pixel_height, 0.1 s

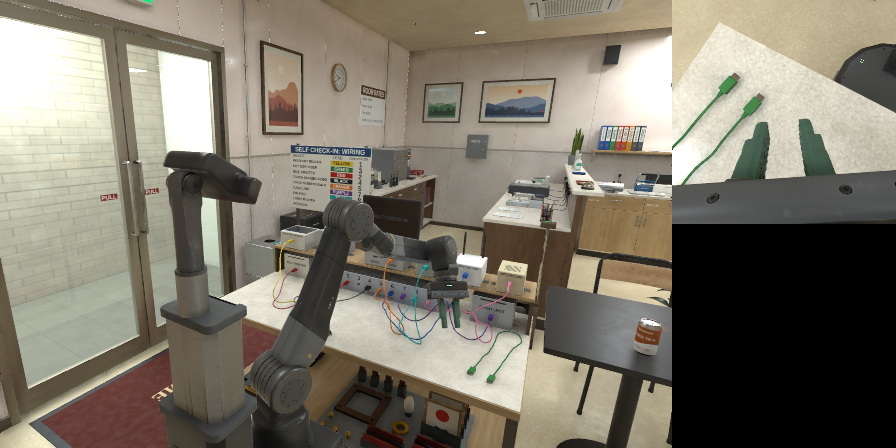R 343 533 972, 4 85 -53, -100 0 -7, 27. Base. Camera 656, 0 24 97, 100 -2 0

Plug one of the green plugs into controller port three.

R455329117500519500500
